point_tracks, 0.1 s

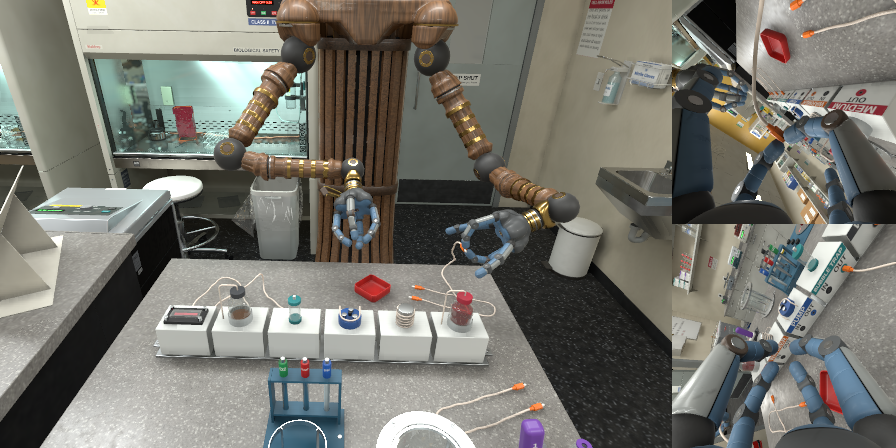R 62 46 1197, 3 81 -59, 27 56 78, 30, tips 0 -25 179, 25 0 179, 0 25 179, -25 0 179. L 358 73 1124, -90 42 13, 43 79 44, 7, tips 0 13 162, 116 0 177, 0 -13 162, -115 0 177. Base. Camera 812, 2 -88 -47
0: (353.7, 206.7, 1.268)
1: (353.9, 233.9, 1.178)
2: (357.7, 242.8, 1.217)
3: (0.000, -0.025, 0.179)
4: (0.025, 0.000, 0.179)
5: (0.000, 0.025, 0.179)
6: (-0.025, 0.000, 0.179)
10: (504.0, 231.4, 1.108)
11: (464.4, 252.8, 1.130)
12: (461.6, 245.5, 1.119)
13: (0.000, 0.013, 0.162)
14: (0.116, 0.000, 0.177)
15: (0.000, -0.013, 0.162)
16: (-0.115, 0.000, 0.177)
base: (0.000, 0.000, 0.000)

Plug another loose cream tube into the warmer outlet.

0: (353.7, 206.7, 1.268)
1: (353.9, 233.8, 1.178)
2: (357.7, 242.8, 1.217)
10: (496.5, 233.1, 1.126)
11: (455.3, 248.5, 1.140)
12: (454.3, 242.9, 1.129)
13: (0.000, 0.006, 0.156)
15: (0.000, -0.002, 0.153)
